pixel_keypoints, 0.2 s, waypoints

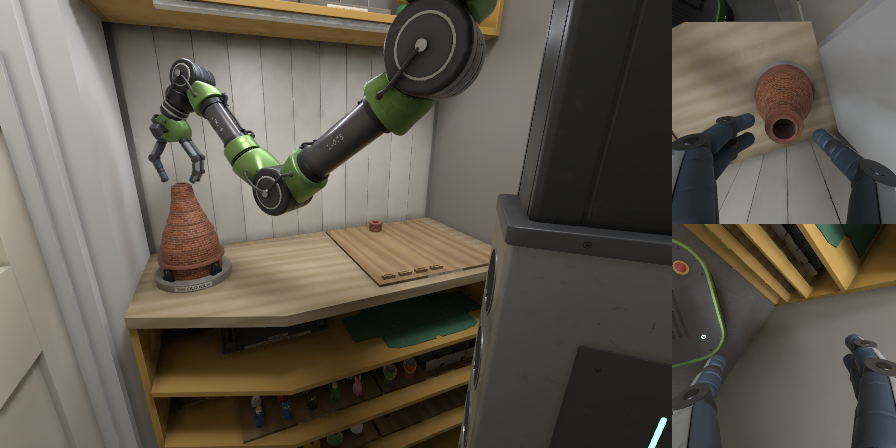R 537 288 714, 10 70 71, 38 -68 62, 126, tips 0 -75 146, 12 74 147, -12 74 147. L -400 -122 800, 1 95 30, -100 -1 7, 63, tips 0 41 145, 12 -40 147, -12 -40 146. Base. Camera 1239, 0 -95 -32

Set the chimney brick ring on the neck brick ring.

R758650500735734500730645500i500500500m500500500 L348338510338411510371411509t500501500i500499500m500499500 B500500500
